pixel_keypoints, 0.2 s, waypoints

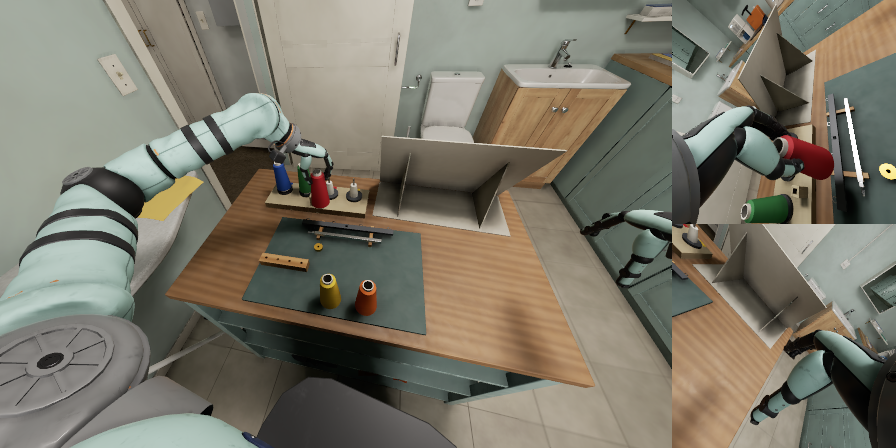R 440 49 366, 5 67 75, 21 -74 64, 81, tips 13 -10 103, 18 89 104, 3 90 105. L -47 -120 588, 5 68 74, -90 35 -26, 30, tips 13 -18 104, 18 -60 105, 3 -61 105. Base. Camera 559, -5 -67 -74

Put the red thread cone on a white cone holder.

R847461500t500500500 L478341544478412540490404537t501487497i500508498m500505499 B500500500
